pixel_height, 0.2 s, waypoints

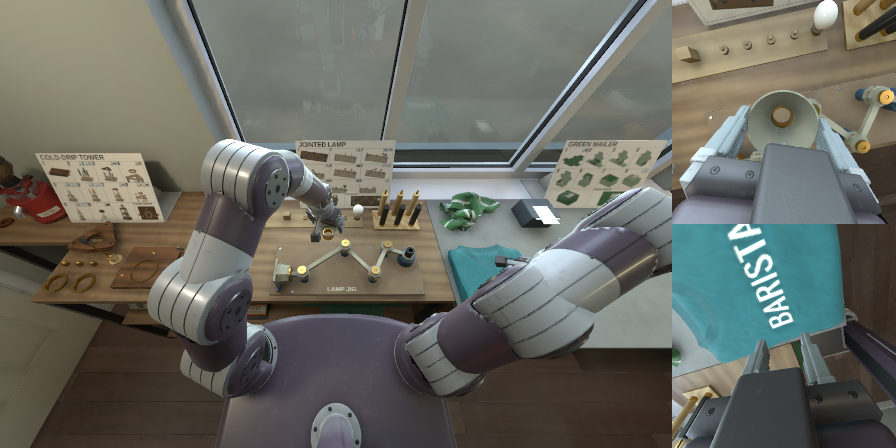R 519 672 237, 0 100 0, -15 0 -99, 44. L -28 628 450, 10 96 27, 93 1 -38, 89. Base. Head 0 54. Camera 823, 0 81 58, 100 0 0

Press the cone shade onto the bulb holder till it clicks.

R505288151 L344225195500510499490
